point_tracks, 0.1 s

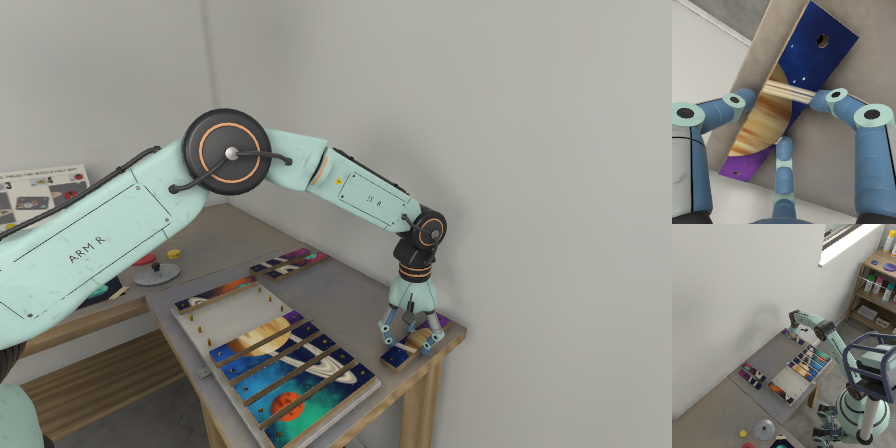R 151 237 680, 1 93 36, -68 -25 69, 55, tips 0 -37 146, 29 17 147, -31 18 146. Base. Camera 485, -1 -93 -37
0: (412.3, 287.4, 0.637)
1: (424.0, 346.9, 0.654)
2: (393.7, 329.1, 0.705)
3: (0.000, -0.037, 0.146)
4: (0.029, 0.017, 0.147)
5: (-0.031, 0.018, 0.146)
base: (0.000, 0.000, 0.000)

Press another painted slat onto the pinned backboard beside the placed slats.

0: (412.4, 287.5, 0.637)
1: (420.7, 345.0, 0.659)
2: (396.8, 330.9, 0.700)
3: (0.000, -0.028, 0.145)
4: (0.022, 0.013, 0.144)
5: (-0.021, 0.012, 0.144)
